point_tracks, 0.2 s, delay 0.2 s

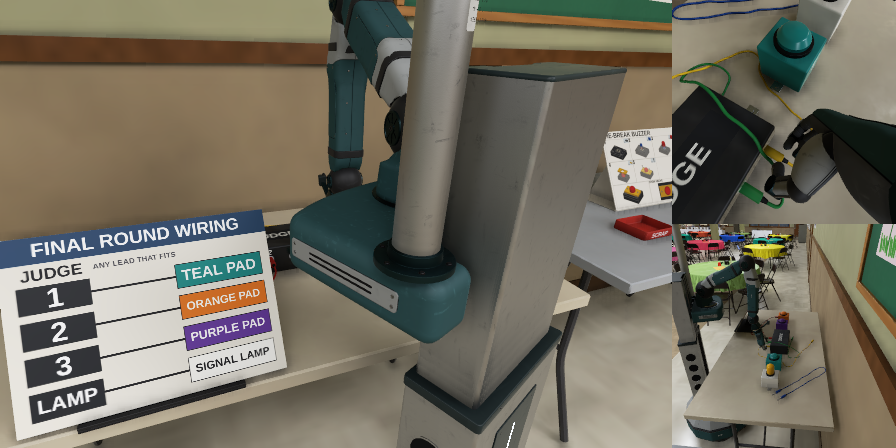R -45 73 1105, -69 63 36, 70 44 56, 14, tips 18 26 107, 18 66 107, 6 44 73. Base. Camera 583, 4 -91 -41
0: (349.8, 222.0, 1.061)
1: (312.7, 248.6, 1.095)
2: (322.2, 253.9, 1.114)
3: (0.018, 0.026, 0.107)
4: (0.018, 0.066, 0.107)
5: (0.006, 0.044, 0.073)
base: (0.000, 0.000, 0.000)

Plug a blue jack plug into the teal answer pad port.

0: (353.3, 213.8, 1.039)
1: (315.6, 241.4, 1.075)
2: (324.6, 246.5, 1.092)
3: (0.018, 0.027, 0.107)
